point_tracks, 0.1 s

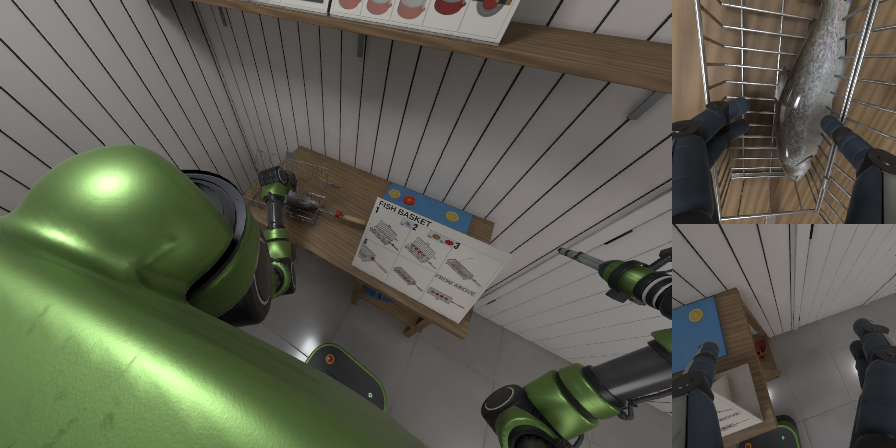R 613 113 519, 49 5 87, 68 60 -42, 126, tips 0 -75 146, 12 74 147, -12 74 147. L -208 -120 1007, -7 43 90, 36 -83 42, 70, tips 0 45 146, 12 -41 147, -12 -43 146. Base. Camera 1732, 0 -57 -82
0: (634.7, 280.5, 0.415)
1: (564.7, 251.1, 0.550)
2: (639.2, 294.7, 0.488)
3: (0.000, -0.075, 0.146)
4: (0.012, 0.074, 0.147)
5: (-0.012, 0.074, 0.147)
10: (285.1, 180.3, 0.899)
11: (293.1, 188.7, 1.026)
12: (284.1, 204.3, 0.987)
13: (0.000, 0.045, 0.146)
14: (0.012, -0.041, 0.147)
15: (-0.012, -0.043, 0.146)
base: (0.000, 0.000, 0.000)

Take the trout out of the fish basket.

0: (634.7, 280.5, 0.415)
1: (564.7, 251.1, 0.550)
2: (639.3, 294.7, 0.488)
10: (285.6, 185.2, 0.914)
11: (293.9, 191.4, 1.040)
12: (286.3, 206.1, 1.012)
13: (0.000, 0.040, 0.146)
14: (0.012, -0.036, 0.147)
15: (-0.012, -0.038, 0.146)
